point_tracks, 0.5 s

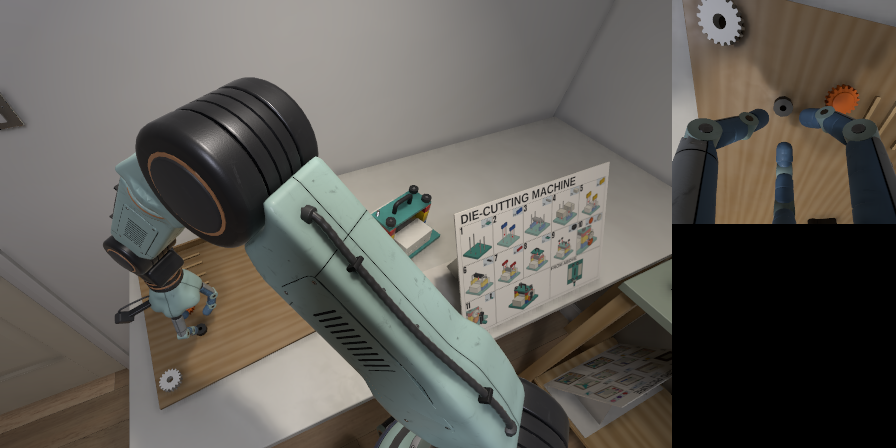R -300 198 697, 1 67 74, -16 -73 66, 36, tips 0 -26 146, 23 13 146, -22 13 146. Base. Head -39 48. Camera 722, 0 -67 -74
0: (172.0, 286.8, 0.608)
1: (191.6, 329.1, 0.679)
2: (194.9, 304.9, 0.716)
3: (0.000, -0.026, 0.146)
4: (0.023, 0.013, 0.146)
5: (-0.022, 0.013, 0.146)
base: (0.000, 0.000, 0.000)
head: (-0.680, 0.838)

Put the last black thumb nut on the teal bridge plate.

0: (180.3, 300.2, 0.641)
1: (197.7, 339.3, 0.712)
2: (200.5, 315.6, 0.749)
head: (-0.678, 0.838)
